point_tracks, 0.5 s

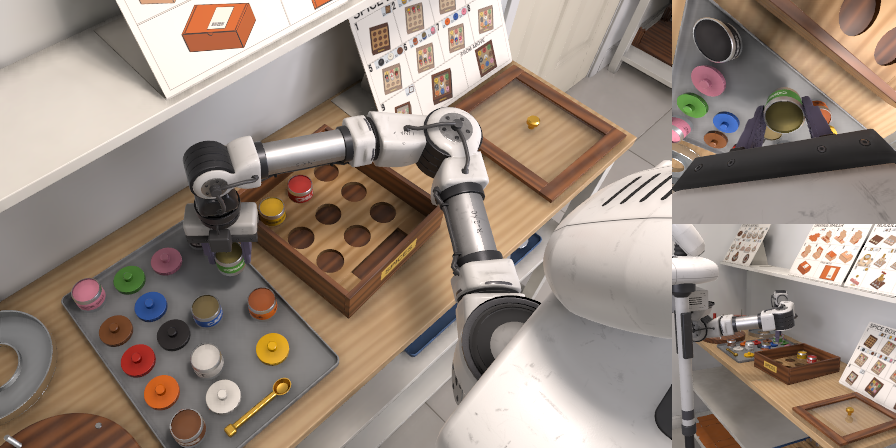R -183 54 1031, -2 59 81, 100 -2 4, 49. Base. Camera 967, 1 -58 -82
0: (218.8, 212.7, 0.934)
1: (208.5, 255.1, 1.030)
2: (248.8, 254.1, 1.032)
base: (0.000, 0.000, 0.000)

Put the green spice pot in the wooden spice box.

0: (261.4, 154.5, 0.965)
1: (250.6, 200.7, 1.062)
2: (283.9, 200.0, 1.064)
